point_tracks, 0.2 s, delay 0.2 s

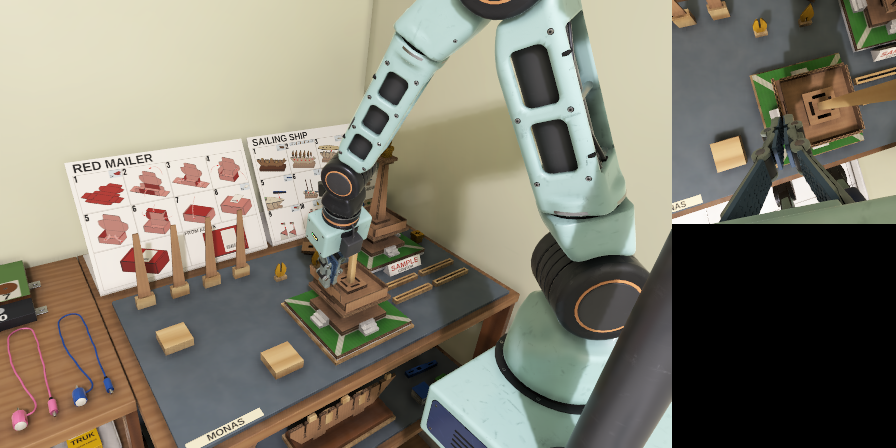R -15 103 901, -12 65 75, 82 -35 44, 3. Base. Camera 674, 8 -87 -48
0: (335.0, 237.2, 0.811)
1: (322.6, 278.0, 0.896)
2: (332.2, 273.3, 0.906)
base: (0.000, 0.000, 0.000)

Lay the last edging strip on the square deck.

0: (334.6, 244.2, 0.818)
1: (322.6, 283.8, 0.903)
2: (330.9, 279.6, 0.912)
